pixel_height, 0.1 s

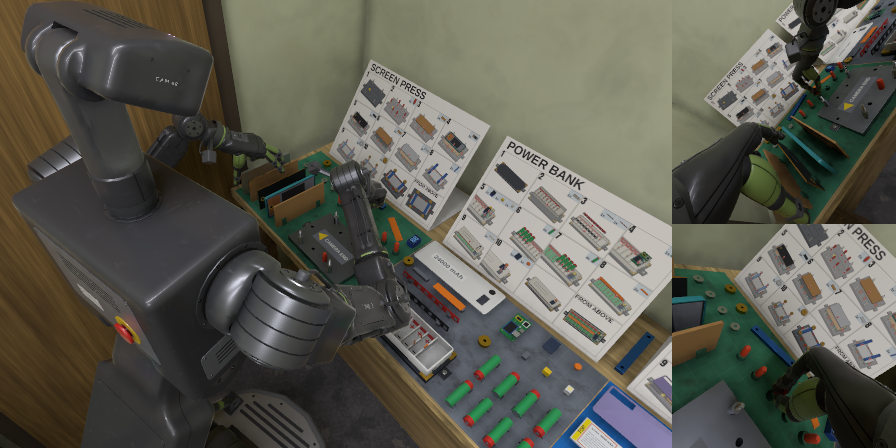R 76 821 840, 0 100 0, 52 0 85, 2, tips 15 36 124, 23 50 126, 6 56 125, -10 40 61, -21 39 56. L -187 742 894, 13 99 10, -94 15 -31, 96, tips 15 12 123, 23 -106 124, 6 -106 125, -10 -40 66, -21 -39 60. Base. Camera 862, 1 72 70, 100 -1 0

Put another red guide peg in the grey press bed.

R358207063500500499498t502509497i500500499m500496498r500501497l500501498 L258173120t500500500i499500500m500500500r500500500l500500500 B500500500
